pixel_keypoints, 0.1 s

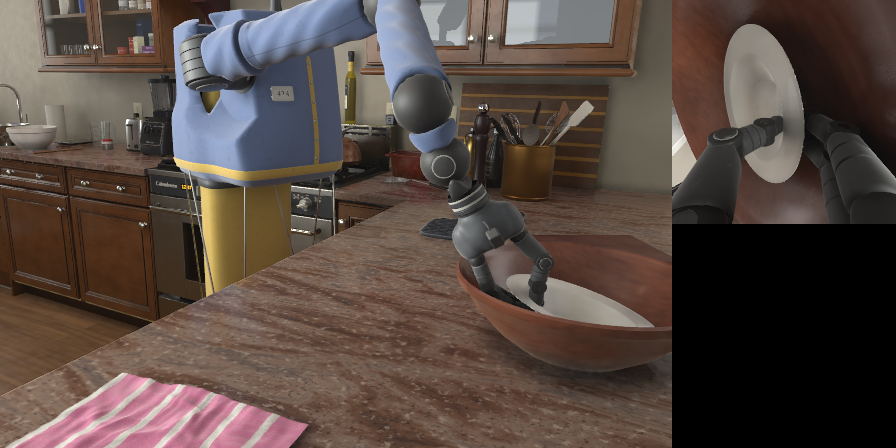R 312 120 906, 54 82 16, -83 50 23, 0, tips 0 -9 175, 15 10 178, -15 10 178. Camera 425, 1 -97 -25

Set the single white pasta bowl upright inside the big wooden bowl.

R659523502697613503683622503t500527484i500480491m500480492
